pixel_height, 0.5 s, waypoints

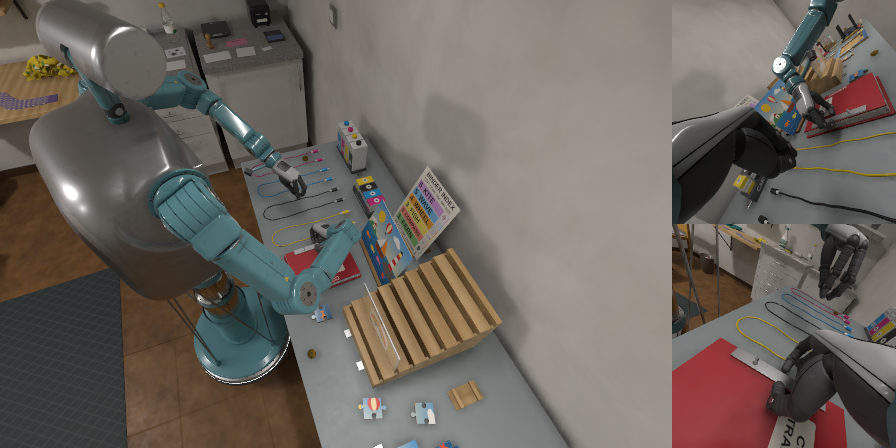R -63 997 635, -26 96 -12, -38 1 92, 10, tips 18 29 108, 19 62 109, 6 45 63. L -125 899 790, 32 93 -20, -79 37 48, 0, tips 14 -39 124, 21 -48 125, 4 -49 125. Base. Camera 1020, 1 80 59, 100 -1 0

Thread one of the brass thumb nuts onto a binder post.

R314241053507500484511t498492499i498510499m500499511 L298194122500500499500t501498499i500497500m500500500 B500500500
